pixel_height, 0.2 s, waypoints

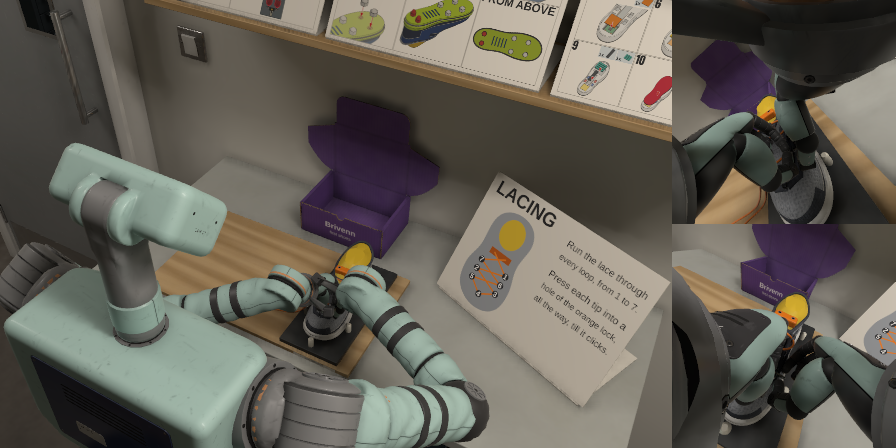R 8 1064 952, -44 90 7, 50 17 85, 5, tips 15 27 91, 15 52 92, 5 37 63. L -6 1061 963, 24 97 6, -35 15 -92, 0, tips 16 -32 90, 17 -44 92, 6 -38 52. Base. Camera 1150, 0 65 76, 100 0 0

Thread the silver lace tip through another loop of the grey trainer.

R338310085500500501501t500500500i500500499m500500499 L333306088500500500500t501495497i501506496m500501501 B500499501
